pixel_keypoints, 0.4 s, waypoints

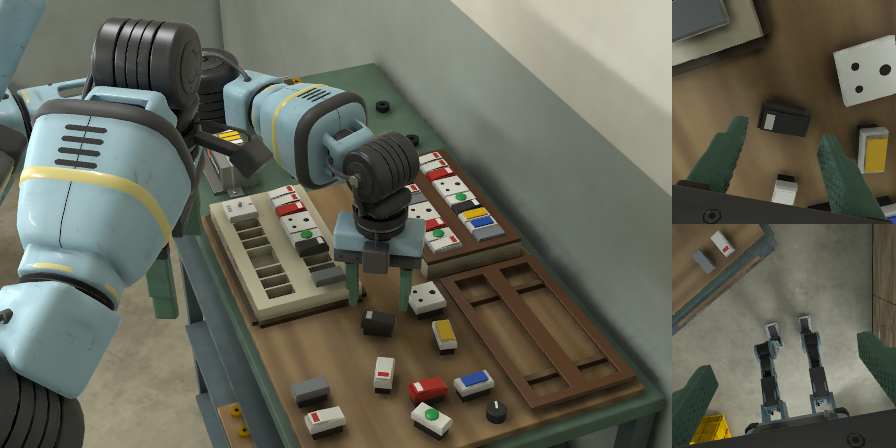R -147 36 907, 2 79 61, -7 61 -79, 110. L 57 97 1290, 1 80 60, 99 9 -14, 56. Base. Camera 934, -2 -80 -60

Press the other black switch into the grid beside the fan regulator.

R327395500 L543511505570621504514612504 B500500500
